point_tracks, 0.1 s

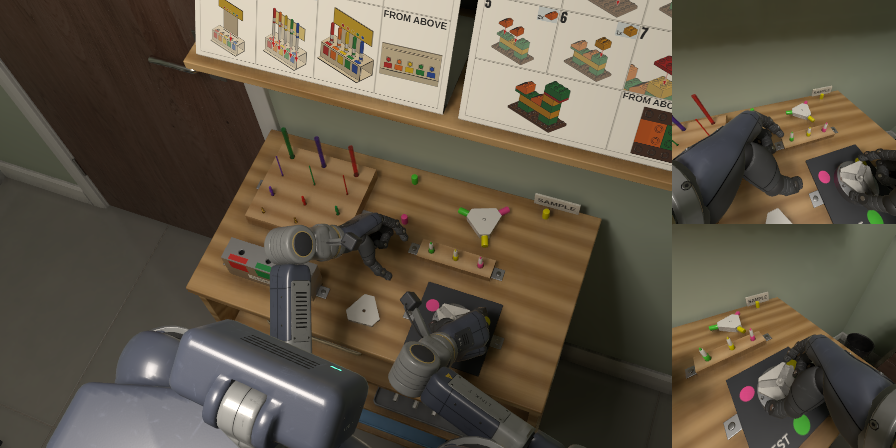R 223 174 1495, -3 -5 100, 96 -28 1, 45, tips 15 5 125, 15 88 126, 6 44 74, -10 41 65, -22 40 58. L 109 57 1501, 64 56 53, -39 83 -41, 47, tips 15 -4 124, 15 -89 125, 6 -44 75, -10 -40 66, -21 -39 60. Base. Camera 1445, -14 -49 -86
0: (468.3, 329.2, 1.375)
1: (438.8, 322.3, 1.494)
2: (472.7, 312.2, 1.495)
3: (0.015, 0.005, 0.125)
4: (0.015, 0.088, 0.126)
5: (0.006, 0.044, 0.074)
6: (-0.010, 0.041, 0.065)
7: (-0.022, 0.040, 0.058)
10: (353.3, 217.2, 1.438)
11: (387.3, 268.9, 1.488)
12: (400.2, 238.6, 1.515)
13: (0.015, -0.004, 0.124)
14: (0.015, -0.089, 0.125)
15: (0.006, -0.044, 0.075)
16: (-0.010, -0.040, 0.066)
17: (-0.021, -0.039, 0.060)
base: (0.000, 0.000, 0.000)

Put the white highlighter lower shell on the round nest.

0: (468.3, 328.9, 1.374)
1: (439.0, 322.0, 1.493)
2: (472.7, 312.0, 1.494)
3: (0.015, 0.006, 0.125)
5: (0.006, 0.044, 0.073)
6: (-0.010, 0.041, 0.066)
7: (-0.022, 0.039, 0.059)
10: (353.4, 217.3, 1.438)
11: (387.9, 267.9, 1.489)
12: (399.8, 239.8, 1.514)
13: (0.015, -0.010, 0.124)
14: (0.015, -0.084, 0.125)
17: (-0.021, -0.039, 0.059)
